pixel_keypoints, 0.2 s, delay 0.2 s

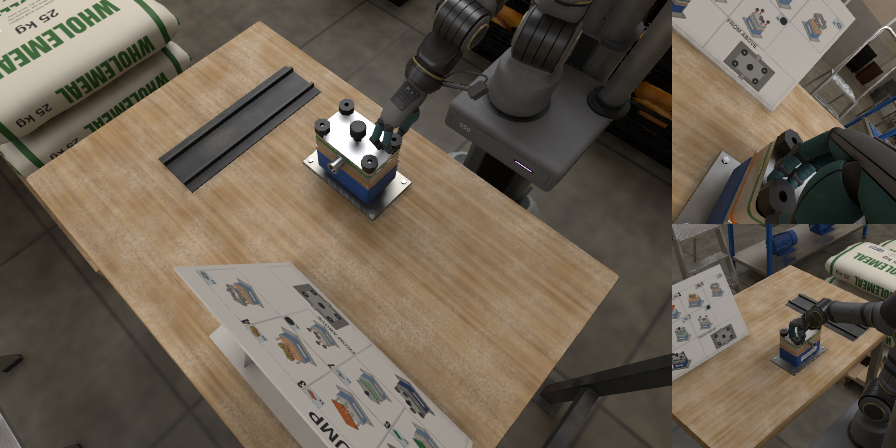R 104 -145 763, 2 45 89, -84 50 -23, 18, tips 4 23 103, 21 53 105, 4 56 105. Base. Camera 1603, -2 -44 -90

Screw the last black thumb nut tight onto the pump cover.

R565304500563373497550380503t522532485i497486495m500484492 B500500500
